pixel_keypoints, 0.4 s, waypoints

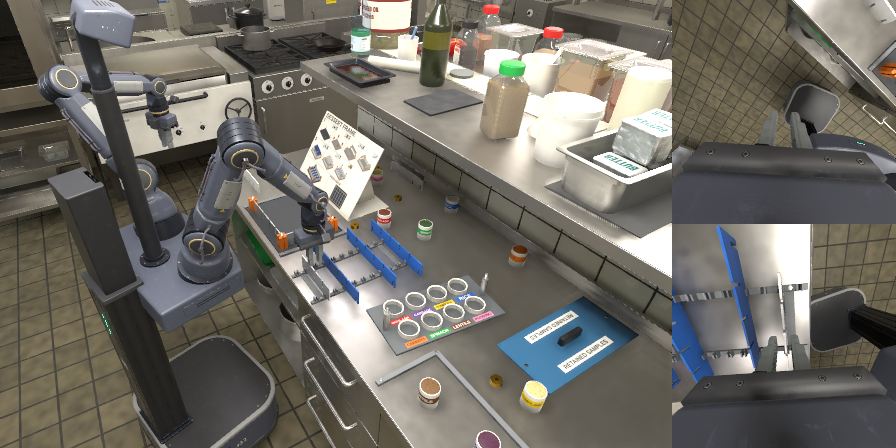R -64 109 1387, 0 80 59, -87 30 -40, 19. L -631 -300 1707, 1 81 59, 88 27 -39, 18. Base. Camera 1009, 0 -81 -59

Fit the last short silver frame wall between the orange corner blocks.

R478527524 L325334500 B500500500
